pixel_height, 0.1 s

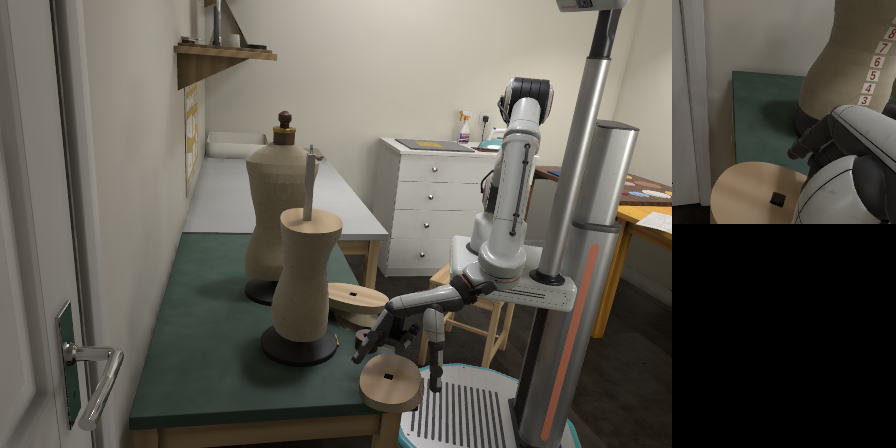R 163 568 830, -23 90 -37, -94 -11 32, 95, tips 22 -13 176, 22 145 177, 9 62 105, -14 57 94, -31 55 85. Base. Camera 608, 3 32 95, 100 -8 0

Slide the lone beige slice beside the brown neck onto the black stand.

R395369037500500500499t500501501i500501500m500500500r500500500l500500500 B500500500
